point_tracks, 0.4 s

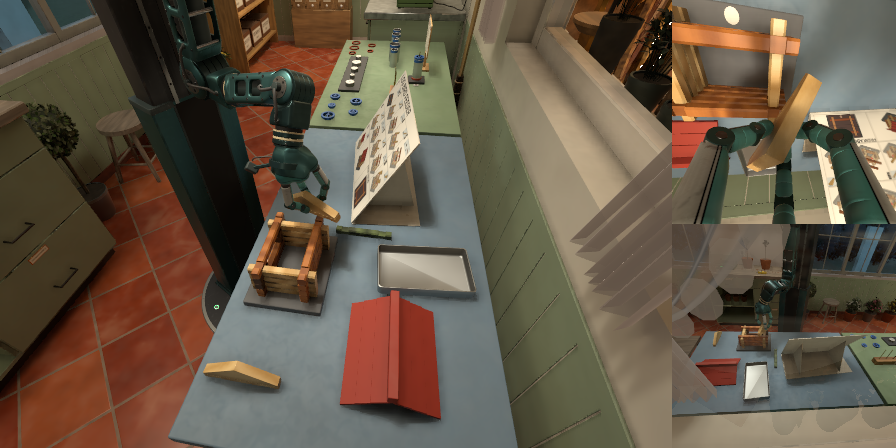R -57 -54 751, 26 61 75, 53 -74 42, 19, tips 0 -23 153, 14 8 151, -12 7 152. Base. Camera 666, -3 -70 -71
0: (291.0, 159.6, 0.662)
1: (305.1, 205.4, 0.743)
2: (314.7, 193.3, 0.760)
3: (0.000, -0.023, 0.153)
4: (0.014, 0.008, 0.151)
5: (-0.012, 0.007, 0.152)
base: (0.000, 0.000, 0.000)

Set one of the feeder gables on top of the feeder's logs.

0: (288.7, 167.2, 0.671)
1: (296.0, 209.3, 0.759)
2: (298.7, 201.6, 0.773)
3: (0.000, -0.017, 0.151)
4: (0.015, 0.004, 0.150)
5: (-0.010, 0.003, 0.151)
